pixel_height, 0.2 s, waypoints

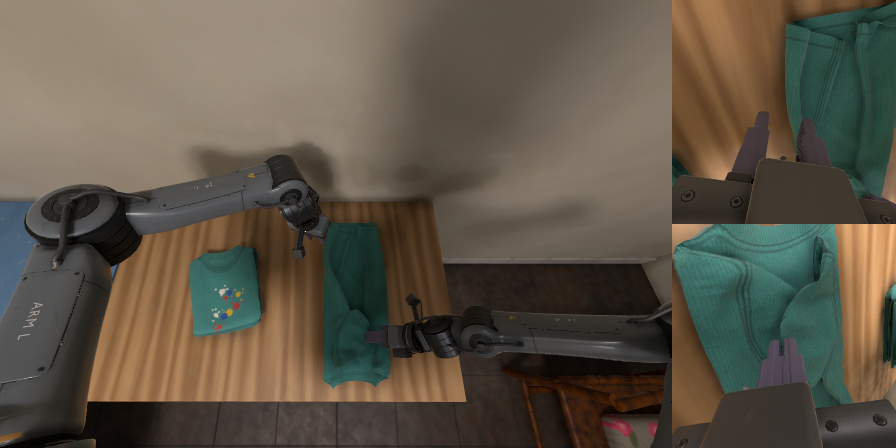R 99 775 8, -64 77 0, -77 -64 0, 3. L -54 694 272, 14 99 3, 93 -12 -34, 30. Base. Head 0 66. Camera 816, 0 91 41, 100 0 0

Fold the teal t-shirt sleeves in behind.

R371336041500500500498 L321234113500499502497 B500500500
